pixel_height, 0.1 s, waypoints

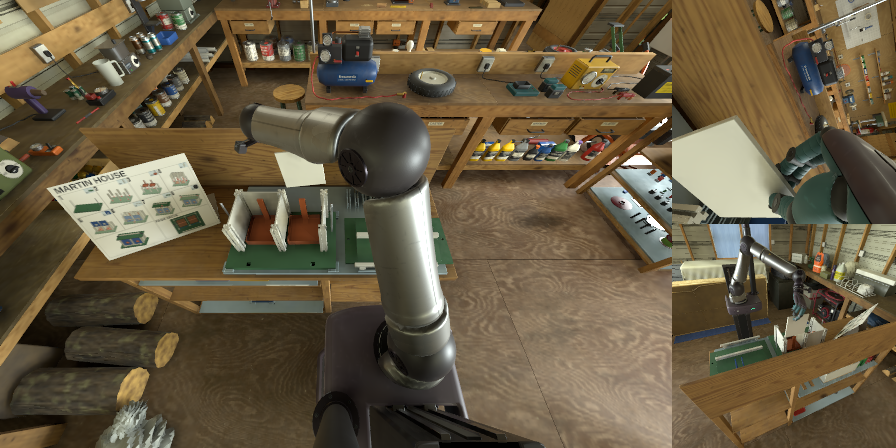R -93 464 581, 48 88 9, -9 -5 99, 0, tips 15 40 124, 25 54 125, 7 55 126, -10 41 59, -19 37 58. Base. Head 0 56. Camera 808, 0 83 56, 100 0 0

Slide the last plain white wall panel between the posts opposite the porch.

R301156338500507499500t503527487i496487494m498487493r500499500l501500500 B500500500 E498500
